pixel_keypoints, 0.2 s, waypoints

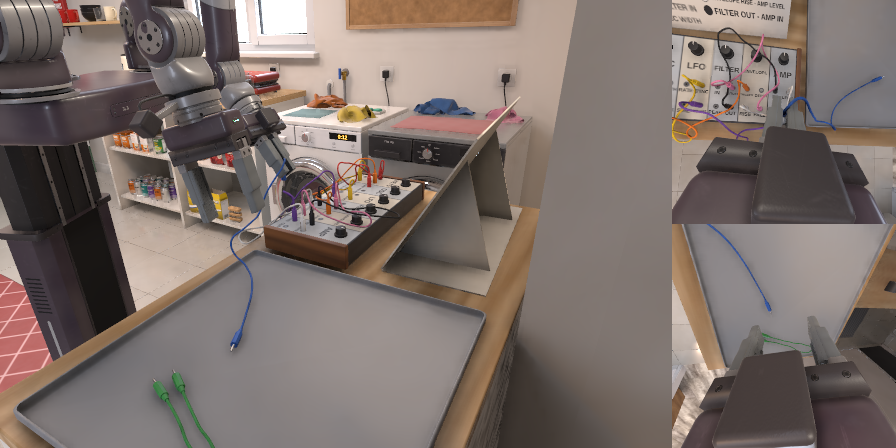R -143 -23 598, 27 92 28, 93 -18 -31, 65. L -103 -110 870, 54 84 -5, -59 34 -73, 10. Base. Camera 1286, -3 -91 -42

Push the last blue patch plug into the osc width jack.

R372343485371483484427467495 L417342509446417515453413507 B500500500
